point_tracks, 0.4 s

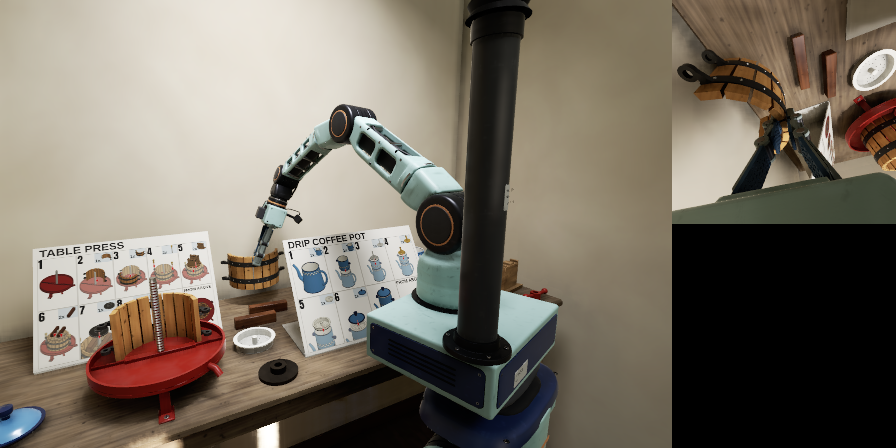R -255 113 1126, -34 94 4, 37 17 -91, 11. Base. Camera 481, -1 -98 -19
0: (268.7, 223.2, 1.122)
1: (255.5, 256.7, 1.140)
2: (257.0, 259.2, 1.112)
base: (0.000, 0.000, 0.000)

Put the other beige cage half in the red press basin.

0: (268.4, 218.9, 1.120)
1: (255.4, 252.9, 1.133)
2: (256.4, 254.5, 1.115)
